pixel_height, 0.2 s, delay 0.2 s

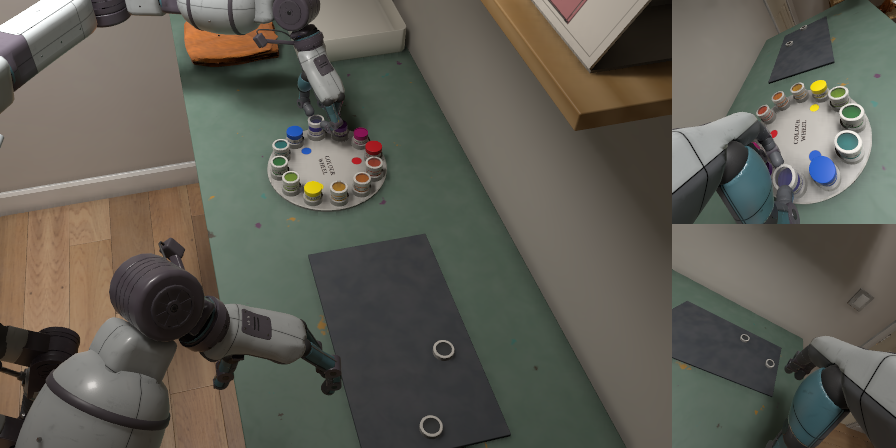R -80 861 495, 0 100 0, 100 0 6, 119, tips 21 -14 152, 30 130 154, 6 130 155. L -35 1039 1242, -10 99 6, -68 -11 72, 16, tips 25 -33 134, 27 -82 135, 9 -56 78. Base. Camera 1088, 0 74 67, 100 0 0

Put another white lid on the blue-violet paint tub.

R273376227t500500500i500500500 L317120049504500504485t501487495i502512496m500500500 B500500500
